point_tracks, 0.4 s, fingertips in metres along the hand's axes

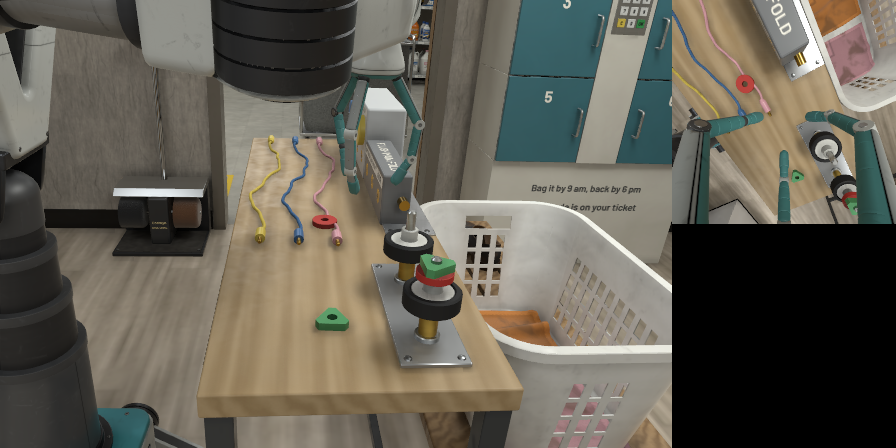R 43 -68 795, -4 91 40, 60 35 -72, 72, tips 0 -42 199, 37 22 199, -37 21 199. Camera 379, 4 -91 -41
0: (370.3, 92.2, 0.747)
1: (344.9, 167.4, 0.828)
2: (385.8, 185.5, 0.761)
3 thumb: (0.000, -0.042, 0.199)
4 index: (0.037, 0.022, 0.199)
5 middle: (-0.037, 0.021, 0.199)

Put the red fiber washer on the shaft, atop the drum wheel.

0: (336.5, 110.4, 0.830)
1: (315.7, 176.9, 0.912)
2: (351.7, 194.1, 0.846)
4 index: (0.038, 0.022, 0.199)
